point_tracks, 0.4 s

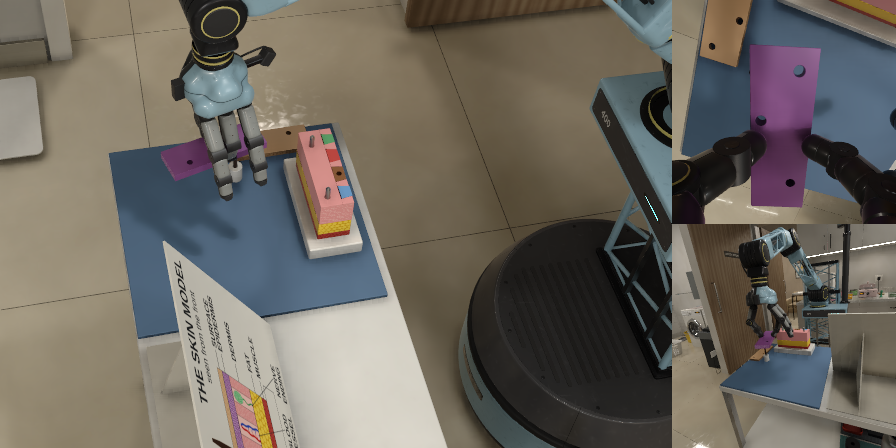R -189 -133 1659, -7 61 79, 50 71 -50, 29, tips 0 -27 176, 30 95 176, 0 25 178, -30 99 175. Camera 2237, 7 -61 -79
0: (212.8, 83.8, 1.564)
1: (207.3, 127.8, 1.672)
2: (221.1, 148.7, 1.647)
3: (0.000, -0.027, 0.176)
4: (0.030, 0.095, 0.176)
5: (0.000, 0.025, 0.178)
6: (-0.030, 0.099, 0.175)

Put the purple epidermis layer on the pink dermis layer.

0: (252.2, 76.8, 1.551)
1: (252.6, 124.0, 1.657)
2: (249.8, 140.3, 1.636)
3: (0.000, -0.010, 0.170)
4: (0.030, 0.094, 0.177)
5: (0.000, -0.001, 0.167)
6: (-0.030, 0.096, 0.176)
